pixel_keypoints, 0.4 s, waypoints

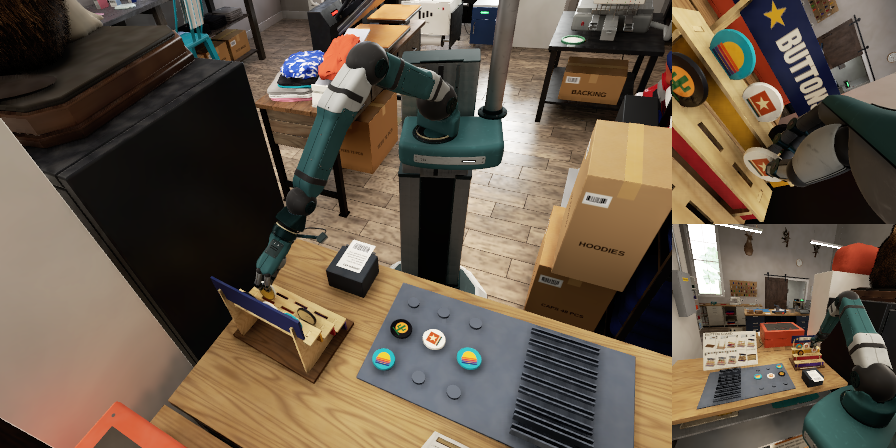R -177 156 1041, -23 71 66, -50 50 -71, 2, tips 15 38 125, 24 56 126, 7 55 126. Base. Camera 1845, -13 -72 -68

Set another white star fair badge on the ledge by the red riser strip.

R435547513431590509428595515t501509497i499496498m500495498 B499500500
